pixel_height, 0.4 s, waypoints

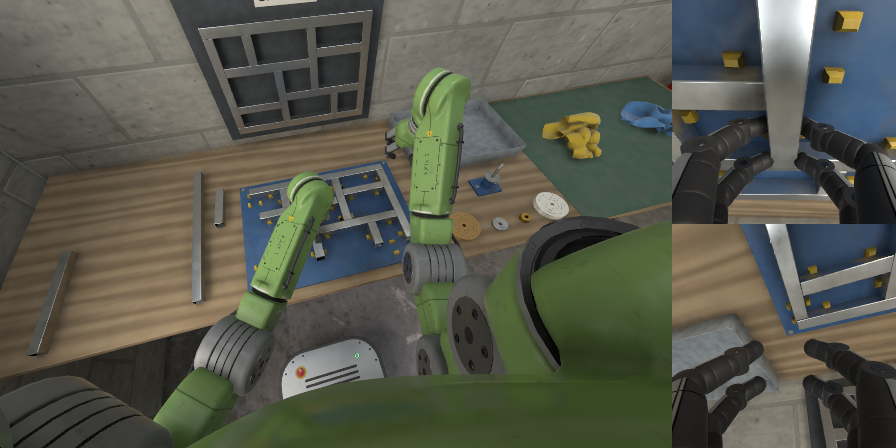R 189 483 525, 1 89 45, -100 0 2, 35, tips 18 -25 146, 18 26 146, -18 25 146, -18 -25 146. L -75 632 396, -10 92 37, -97 -1 -24, 19, tips 18 17 146, 18 -18 145, -18 -17 146, -18 18 145. Base. Camera 663, 0 86 51, 100 0 0

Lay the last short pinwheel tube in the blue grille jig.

R402149180500500500499t500500500i500499500m500500500r500500500 L310217023500500500485t500484493i500523490m500525489r500476490 B500500500
